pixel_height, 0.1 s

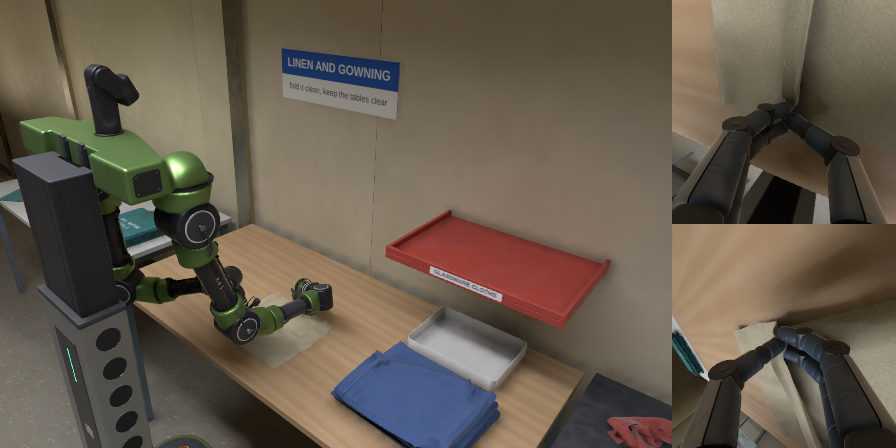R -137 1078 1576, -32 80 50, 42 60 -68, 0, tips 0 -7 143, 12 2 145, -12 3 146. L -322 1076 1395, -20 92 35, 70 38 -61, 0, tips 0 9 144, 12 -1 147, -12 -2 145. Base. Camera 1107, 1 43 90, 100 -1 0

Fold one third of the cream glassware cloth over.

R295303029500500500500t500522487i500481489m500480489 L237332032500500500501t500474485i500523486m500518489
